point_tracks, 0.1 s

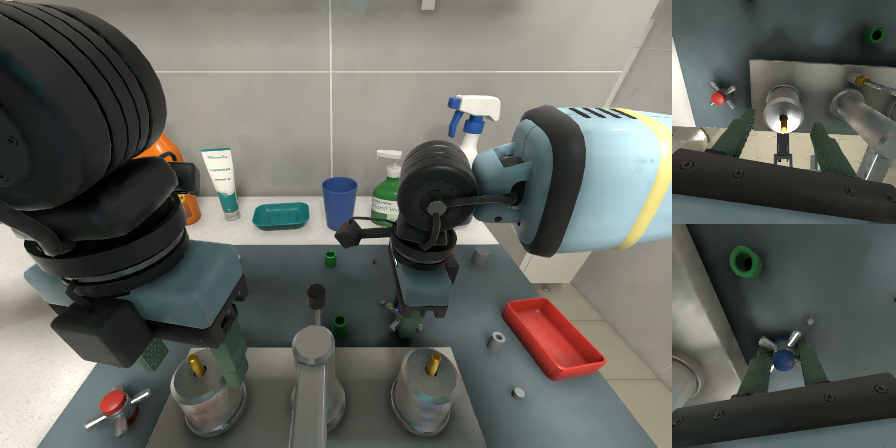R 96 131 391, 0 82 58, 1 -58 82, 31. L -123 118 238, 0 81 58, 98 10 -14, 68. Base. Camera 361, 0 -82 -58
0: (417.7, 251.7, 0.322)
1: (406.3, 332.1, 0.370)
2: (399.3, 301.1, 0.412)
10: (133.1, 256.5, 0.168)
11: (240.2, 369.0, 0.232)
12: (146.8, 351.7, 0.244)
base: (0.000, 0.000, 0.000)

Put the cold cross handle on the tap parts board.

0: (418.2, 253.6, 0.323)
1: (407.8, 337.8, 0.367)
2: (399.0, 298.9, 0.419)
10: (133.7, 256.1, 0.169)
11: (240.5, 368.6, 0.232)
12: (147.2, 351.3, 0.245)
